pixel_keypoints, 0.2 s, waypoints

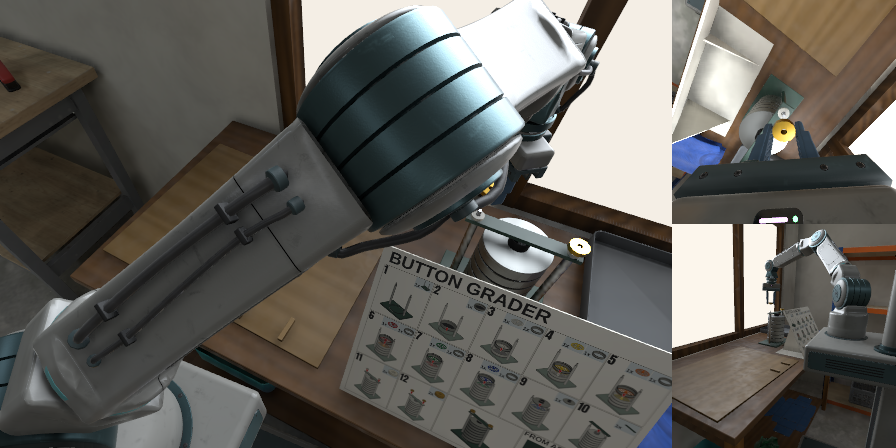R 249 -57 636, -1 62 78, -21 -77 60, 30. Base. Camera 753, 2 -62 -78

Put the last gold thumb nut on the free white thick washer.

R677367520654461532648447503 B500500500
